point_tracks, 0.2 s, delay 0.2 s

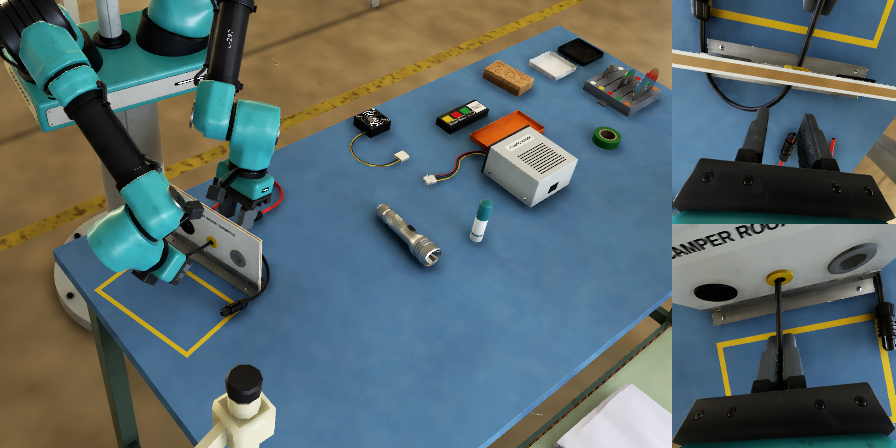R -276 73 1365, 29 27 92, 78 49 -39, 4. L -184 -11 1420, -25 83 51, -79 -48 39, 34. Camera 1081, 9 -71 -70
0: (143.6, 248.5, 1.254)
1: (173.9, 261.0, 1.369)
2: (183.5, 268.0, 1.360)
10: (247.4, 160.2, 1.359)
11: (224.0, 209.9, 1.430)
12: (245.9, 223.9, 1.409)

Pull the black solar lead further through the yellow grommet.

0: (109.5, 249.2, 1.243)
1: (144.6, 271.0, 1.352)
2: (150.8, 278.0, 1.342)
10: (263.9, 121.4, 1.340)
11: (239.4, 173.8, 1.411)
12: (261.9, 187.4, 1.390)
